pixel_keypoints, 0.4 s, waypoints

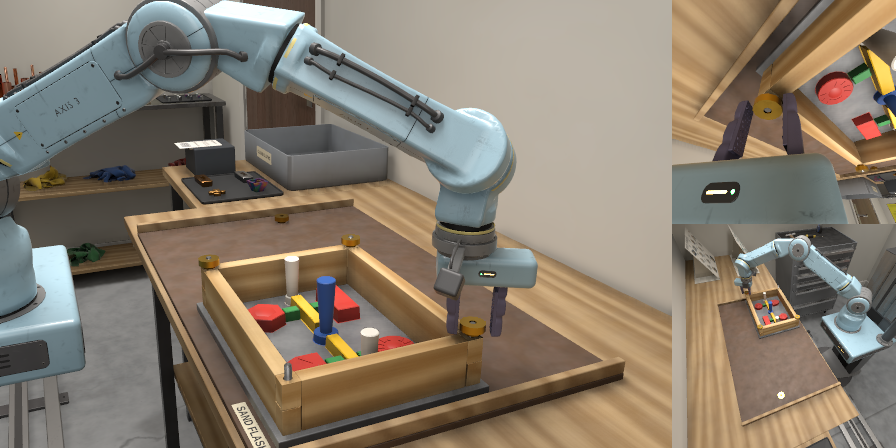R 139 112 756, -1 95 32, -99 -5 10, 37. Base. Camera 445, 1 -95 -32

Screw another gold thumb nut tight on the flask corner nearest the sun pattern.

R632500489640644506607656472 B500500500
